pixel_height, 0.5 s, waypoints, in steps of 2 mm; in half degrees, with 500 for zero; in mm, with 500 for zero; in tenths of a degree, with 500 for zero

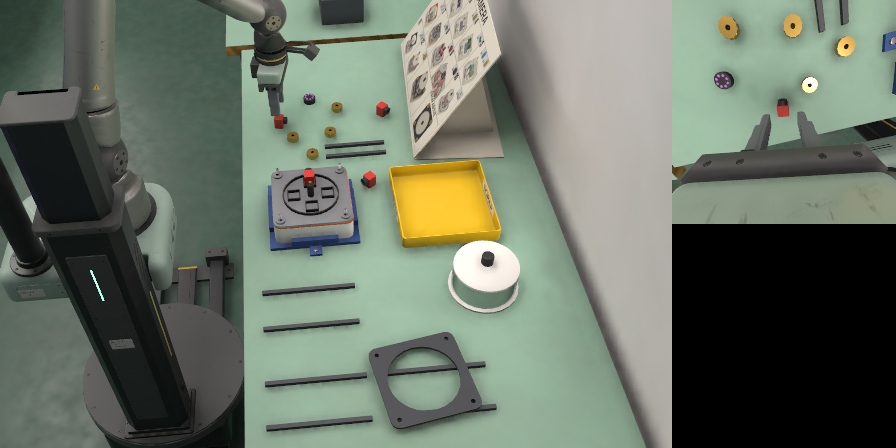R -158 1047 1319, 0 100 0, -10 0 -99, 38. Base. Camera 1912, -2 74 68, 100 3 0

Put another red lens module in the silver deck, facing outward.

R278117413500501501500
